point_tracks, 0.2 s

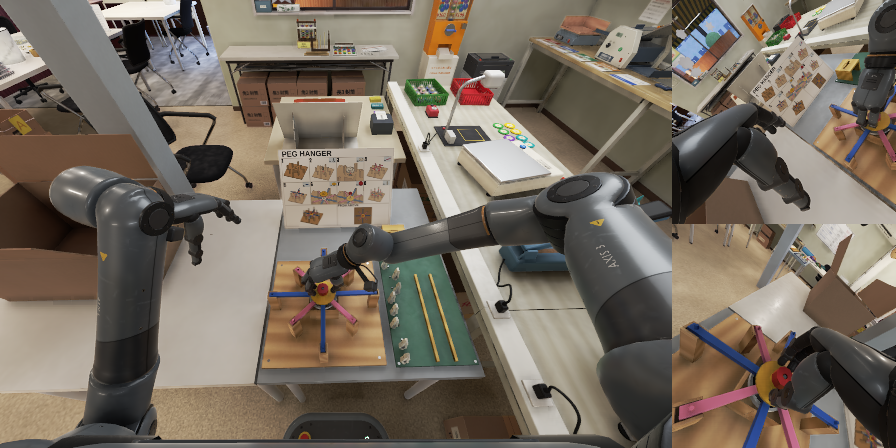R -34 179 693, -4 66 75, -100 -1 -5, 37, tips 17 20 123, 26 74 125, 6 73 124, -13 40 67. L -254 27 531, -1 67 74, -33 70 -63, 96, tips 17 13 122, 29 -106 123, 6 -107 125, -18 -107 121. Base. Head 0 49. Camera 759, 0 -66 -75
0: (322.7, 265.0, 0.602)
1: (332.9, 288.1, 0.694)
2: (312.1, 288.2, 0.691)
3: (0.017, 0.020, 0.123)
4: (0.026, 0.074, 0.125)
5: (0.006, 0.073, 0.124)
6: (-0.013, 0.040, 0.067)
10: (190.5, 192.7, 0.442)
11: (195.7, 257.5, 0.494)
12: (230.9, 217.1, 0.567)
13: (0.017, 0.013, 0.122)
14: (0.029, -0.106, 0.123)
15: (0.006, -0.107, 0.125)
16: (-0.018, -0.107, 0.121)
base: (0.000, 0.000, 0.000)
head: (-0.001, 0.848)

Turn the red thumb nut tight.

0: (322.6, 263.2, 0.606)
1: (331.5, 283.0, 0.705)
2: (313.3, 292.4, 0.683)
4: (0.026, 0.075, 0.125)
10: (190.2, 192.8, 0.442)
11: (195.4, 257.5, 0.494)
12: (230.6, 217.1, 0.568)
